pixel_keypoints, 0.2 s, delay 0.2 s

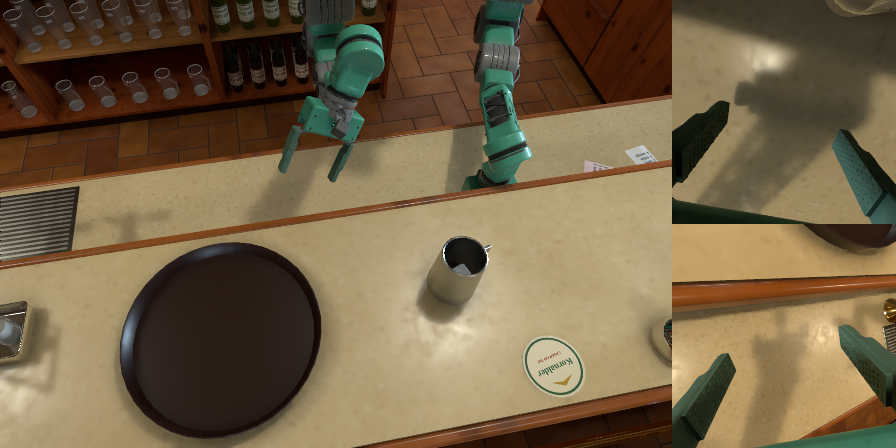R -54 -108 926, -40 79 46, -84 -11 -53, 104. L 353 -25 1153, 0 52 86, -98 15 -9, 104. Base. Camera 1029, 0 -51 -86

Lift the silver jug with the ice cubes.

R512341417503444400447400406 L652442500615489500662478500
